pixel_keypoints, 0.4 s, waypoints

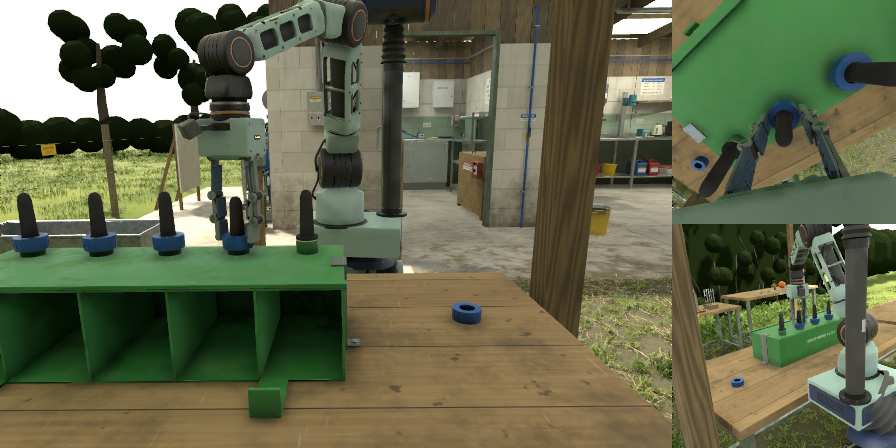R -169 7 754, 1 98 21, -94 -6 34, 49. Base. Camera 350, -1 -98 -21

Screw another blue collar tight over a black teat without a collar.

R397399501424507497380502506 B500500500
